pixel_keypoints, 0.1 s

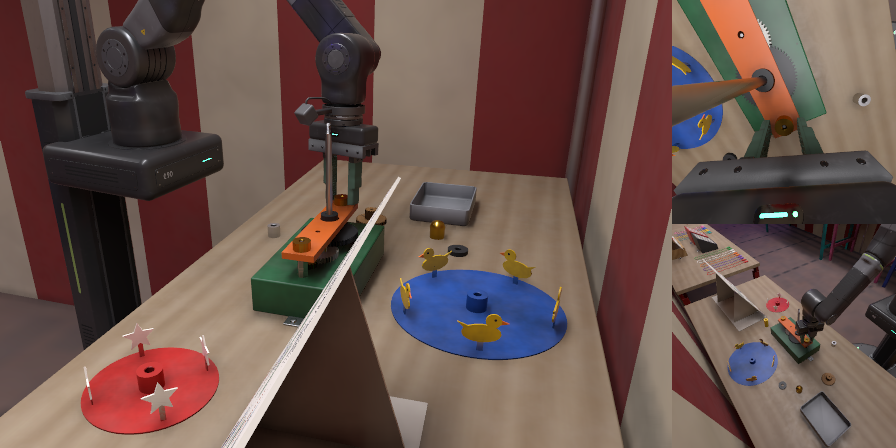R 10 -49 952, -1 95 32, -80 -20 57, 36. Base. Camera 426, -1 -93 -38

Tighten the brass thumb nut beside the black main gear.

R506350500510458510499453491 B500500500
